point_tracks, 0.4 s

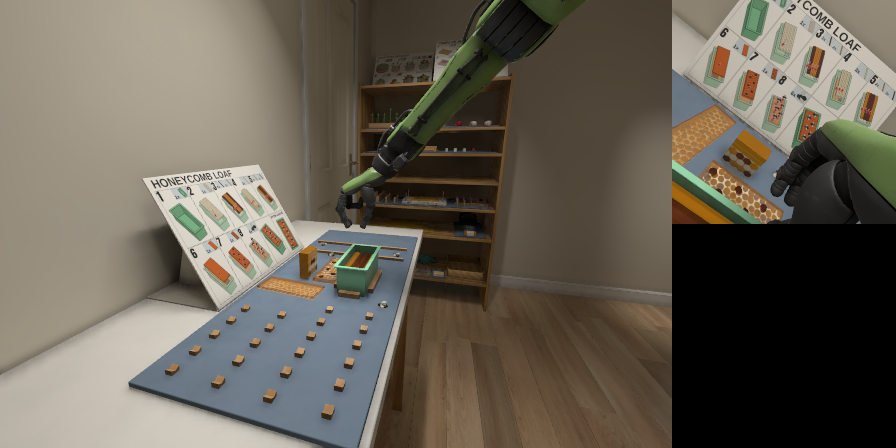R 48 -4 774, -2 95 30, -95 -11 28, 21, tips 15 29 125, 23 65 126, 7 64 125, -10 40 66. Base. Camera 330, -1 -97 -25
0: (356.5, 172.2, 0.738)
1: (362.8, 222.3, 0.769)
2: (346.6, 220.6, 0.780)
3: (0.015, 0.029, 0.125)
4: (0.023, 0.065, 0.126)
5: (0.007, 0.064, 0.125)
6: (-0.010, 0.040, 0.066)
base: (0.000, 0.000, 0.000)

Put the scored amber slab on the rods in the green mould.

0: (346.9, 177.2, 0.745)
1: (356.3, 228.1, 0.777)
2: (328.4, 219.0, 0.813)
3: (0.015, 0.009, 0.125)
4: (0.023, 0.085, 0.126)
5: (0.007, 0.085, 0.125)
6: (-0.010, 0.040, 0.065)
